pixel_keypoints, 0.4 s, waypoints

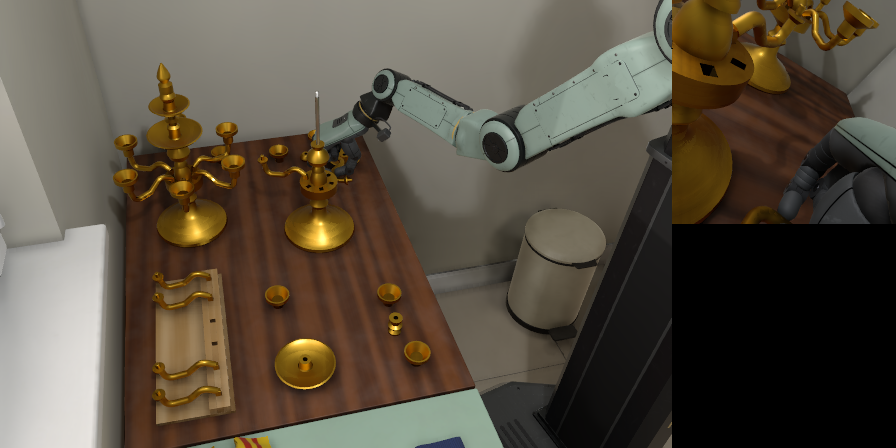R -9 -116 1538, -3 75 66, -100 -7 4, 0, tips 22 42 129, 25 66 131, 8 54 75, -13 52 68. Base. Camera 1009, 0 -74 -68

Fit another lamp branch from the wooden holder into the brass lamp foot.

R492348493501416487491414492t502511496i501490494m500500500r500500500 B500500500
